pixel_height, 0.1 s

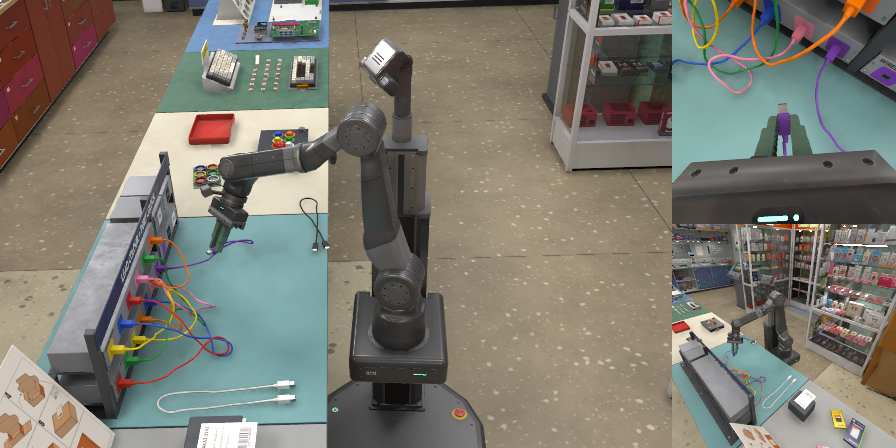R -353 1111 1621, -38 87 -32, -63 1 77, 15. Base. Camera 1228, -2 54 84, 100 3 0

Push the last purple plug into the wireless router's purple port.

R202237116501527500485
